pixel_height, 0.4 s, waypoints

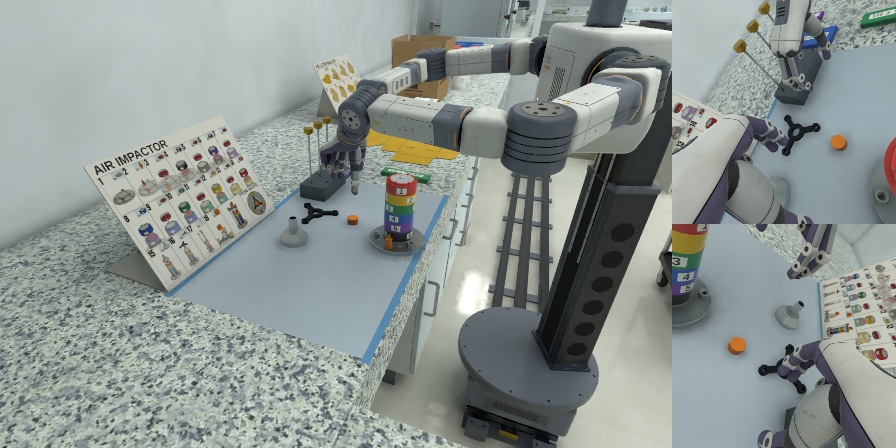R 46 454 1123, 0 100 0, -62 0 -78, 63, tips 15 8 124, 23 85 125, 7 86 126, -10 40 66, -21 39 59. L 21 400 912, 1 100 0, 41 0 -91, 82, tips 15 2 124, 24 -95 125, 6 -95 125, -10 -40 66, -21 -39 60. Base. Camera 567, 0 49 87, 100 0 0

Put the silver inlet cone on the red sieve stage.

R352168114500500500501t500500500i500500500m500500500r500500499l500500500 L294206098500444501499t500500500i500500500m500499500r500500500l501500499 B500500500
